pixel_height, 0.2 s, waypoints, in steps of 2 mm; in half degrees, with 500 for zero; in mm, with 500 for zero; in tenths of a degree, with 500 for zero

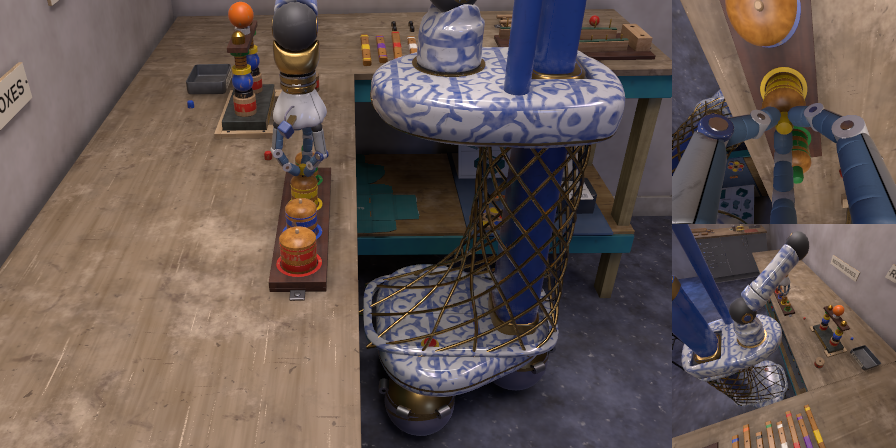R -71 580 1065, 0 100 0, -75 0 66, 10, tips 0 -12 145, 11 6 145, -12 6 145. Base. Camera 1517, -1 55 83, 100 2 0

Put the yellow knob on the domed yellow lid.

R302168466500500500498t500518490i476486482m524487484
